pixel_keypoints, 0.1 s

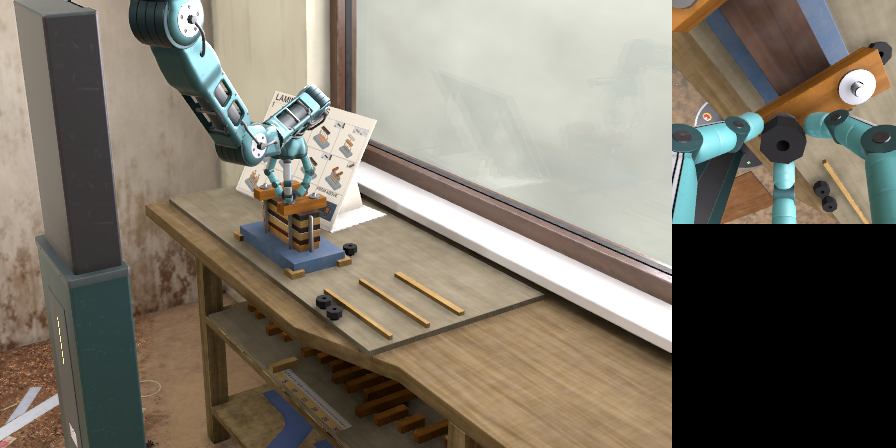R -113 -77 2157, 1 93 38, 86 18 -47, 38, tips 0 -27 152, 23 13 152, -24 14 153. Base. Camera 926, 0 -93 -37

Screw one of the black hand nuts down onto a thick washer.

R451381500445451495461452505t500505500i497498501m505497500 B500500500
